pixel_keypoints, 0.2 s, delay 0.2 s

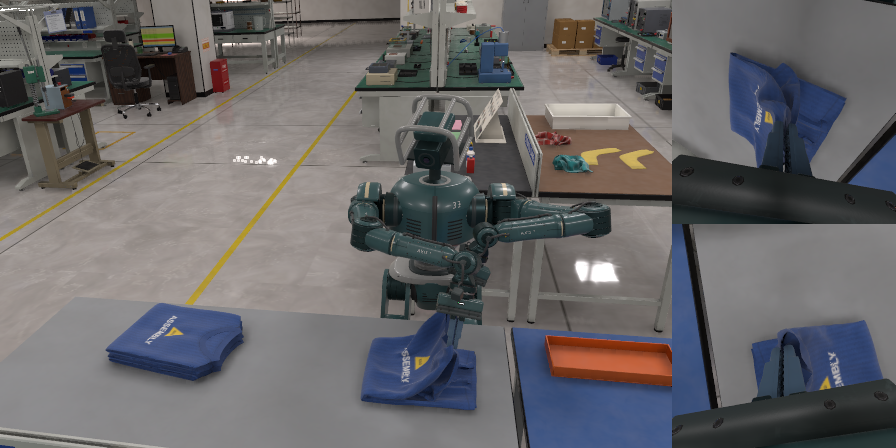R 297 304 1461, -18 98 1, -98 -18 12, 3. L 340 217 1646, -36 90 26, 93 38 -2, 4. Base. Camera 1875, -4 -91 -41

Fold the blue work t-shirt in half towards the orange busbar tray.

R630621506626692506614688506 L640569505627626505617620505
